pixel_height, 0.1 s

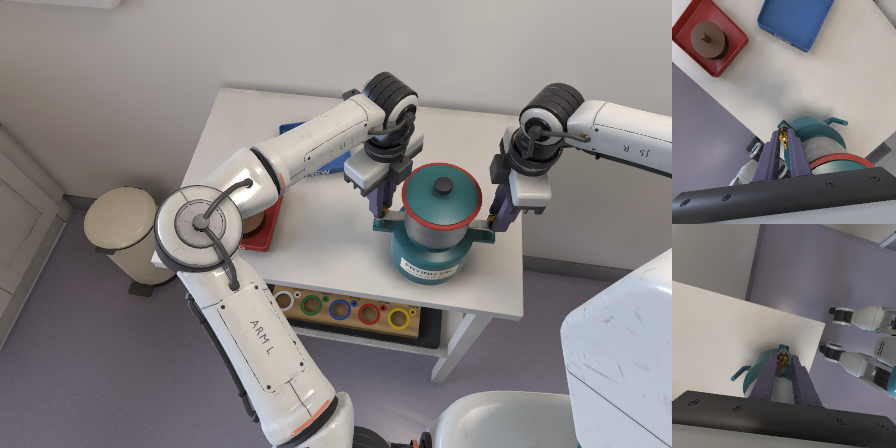R 252 720 412, 0 100 0, -6 0 -100, 25. L 47 721 445, 0 100 1, 74 0 67, 15. Base. Camera 890, -4 87 49, 100 5 0

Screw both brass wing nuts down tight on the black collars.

R498216170500499500500 L380204169500500500485
